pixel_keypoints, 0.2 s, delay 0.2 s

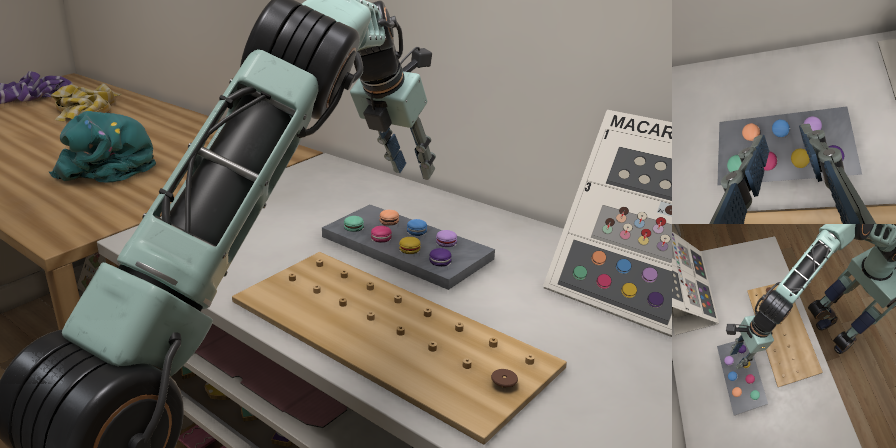R 128 -103 1209, 31 60 74, 81 24 -53, 43. Camera 1421, -3 -90 -44

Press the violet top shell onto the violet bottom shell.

R563387560565444558597455559
